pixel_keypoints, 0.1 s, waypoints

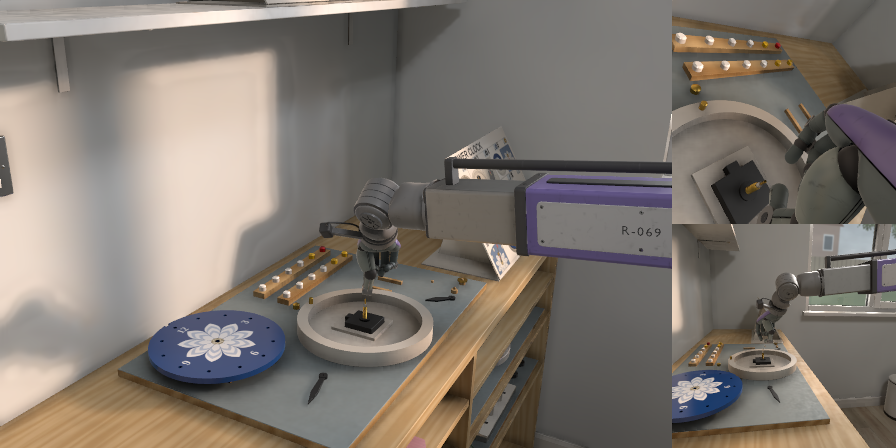R 59 118 1263, -1 94 34, 6 -34 94, 8, tips 18 28 104, 18 67 105, 7 35 83, -8 31 77, -18 32 69. Base. Camera 650, 1 -94 -34

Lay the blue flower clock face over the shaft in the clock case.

R532502499531599497531587501t500498501i499502502m500502505r500500500l500500502
